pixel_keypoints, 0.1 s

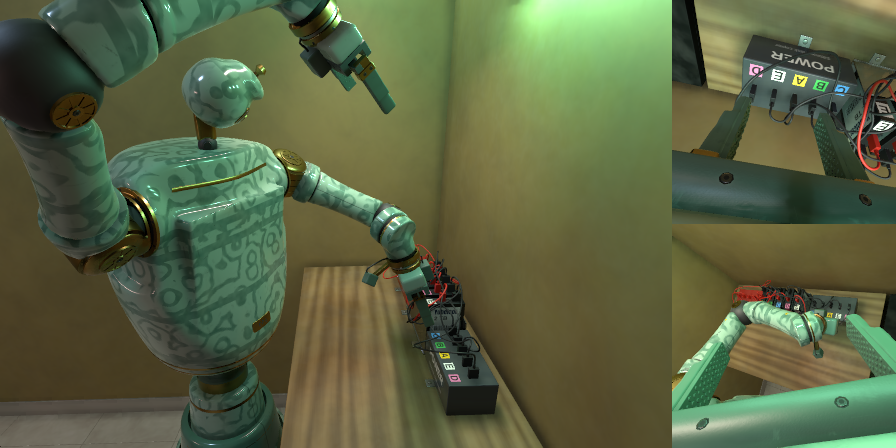R 47 -209 597, 54 47 69, 45 54 -72, 110. L 194 193 833, 38 87 32, -2 -34 94, 60. Base. Camera 700, -2 -94 -34

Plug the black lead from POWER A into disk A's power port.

done
